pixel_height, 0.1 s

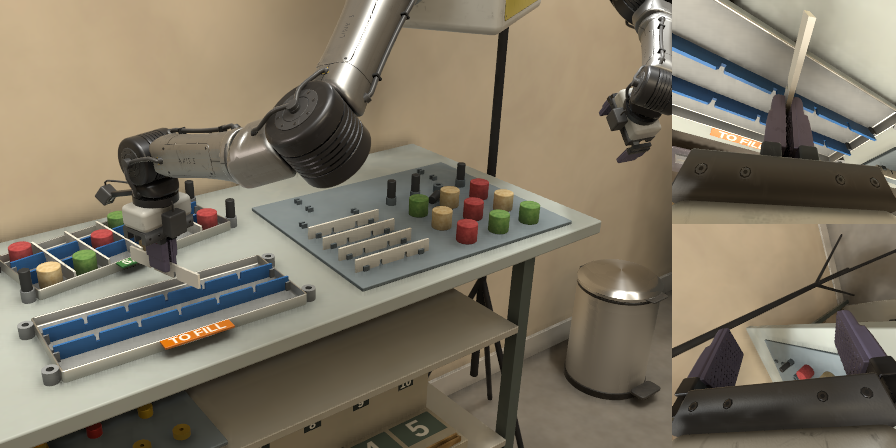R 560 485 1491, -7 69 72, 23 71 -67, 94. L -272 564 1097, 0 100 0, 61 -1 79, 3. Base. Camera 644, 0 42 91, 100 0 0

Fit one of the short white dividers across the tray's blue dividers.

R618132159 L131274079500519501497 B500500500
